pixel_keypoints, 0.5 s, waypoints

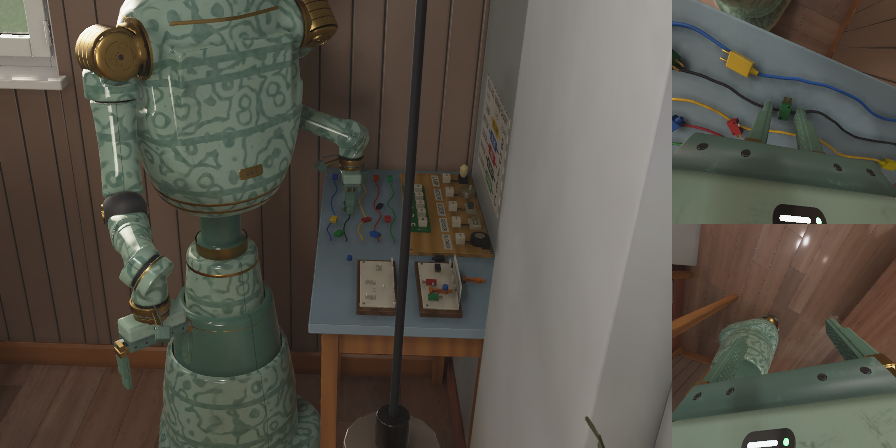R -327 265 1435, -2 88 47, -78 28 -56, 110. L 37 -46 2141, -2 88 47, -9 -47 88, 31. Base. Camera 972, 2 -88 -47

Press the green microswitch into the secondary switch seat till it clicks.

R316632500353694500289734500 L513414500512470493512476506 B500500500
